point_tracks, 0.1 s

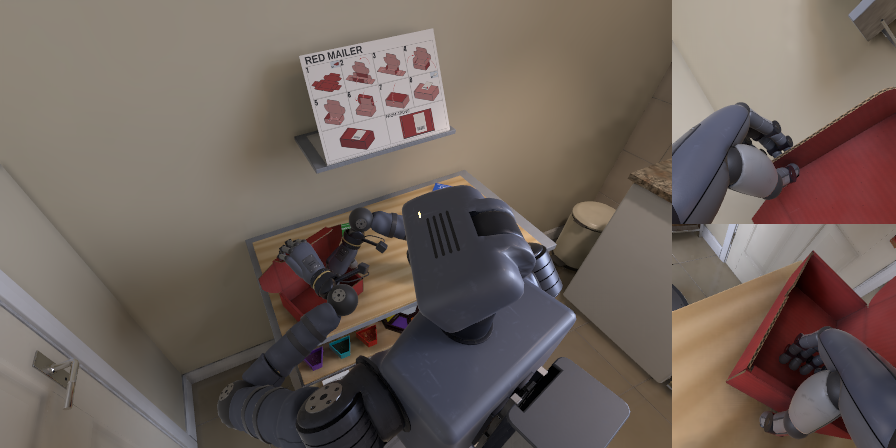R 32 184 1126, 13 67 73, -74 55 -38, 60, tips 15 9 125, 21 84 125, 4 85 125, -12 85 122, -28 87 109. L -117 77 968, -52 -1 86, 42 87 26, 4, tips 16 -36 124, 23 -54 124, 6 -55 125, -13 -55 122, -28 -55 108. Base. Camera 940, -7 -73 -69
0: (340.4, 257.9, 1.039)
1: (354.1, 272.9, 1.141)
2: (335.7, 288.3, 1.111)
3: (0.015, 0.009, 0.125)
4: (0.021, 0.084, 0.125)
5: (0.004, 0.085, 0.125)
6: (-0.012, 0.085, 0.122)
7: (-0.028, 0.087, 0.109)
10: (312.4, 254.9, 0.865)
11: (294.2, 254.7, 0.971)
12: (290.4, 247.4, 0.965)
13: (0.016, -0.036, 0.124)
14: (0.023, -0.054, 0.124)
15: (0.006, -0.055, 0.125)
16: (-0.013, -0.055, 0.122)
17: (-0.028, -0.055, 0.108)
base: (0.000, 0.000, 0.000)

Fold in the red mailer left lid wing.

0: (340.7, 260.1, 1.048)
1: (355.1, 274.1, 1.150)
2: (337.4, 289.6, 1.122)
4: (0.022, 0.080, 0.126)
5: (0.003, 0.086, 0.126)
7: (-0.027, 0.087, 0.109)
10: (312.3, 254.5, 0.868)
11: (296.3, 258.3, 0.977)
12: (288.2, 243.1, 0.964)
13: (0.016, -0.021, 0.124)
14: (0.023, -0.071, 0.125)
15: (0.005, -0.071, 0.125)
16: (-0.013, -0.071, 0.122)
17: (-0.028, -0.069, 0.109)
